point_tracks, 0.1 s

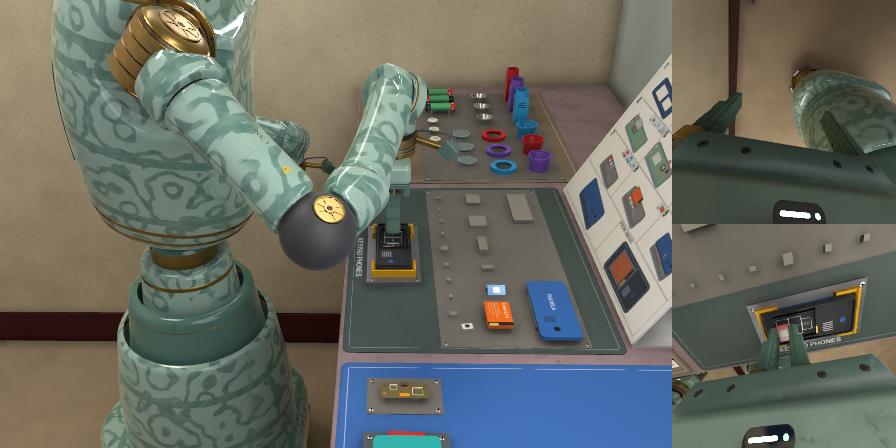R 89 -4 1152, 3 86 50, -5 50 -86, 15. L -97 -4 1701, 3 86 51, -3 51 -86, 110. Base. Camera 1433, -4 -86 -51
0: (392.7, 150.9, 1.091)
1: (391.6, 215.2, 1.167)
2: (391.9, 226.2, 1.137)
10: (290.1, 174.9, 1.640)
11: (290.9, 235.9, 1.645)
12: (295.5, 207.5, 1.757)
base: (0.000, 0.000, 0.000)

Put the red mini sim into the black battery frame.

0: (392.2, 152.8, 1.094)
1: (391.2, 217.1, 1.168)
2: (391.5, 227.6, 1.140)
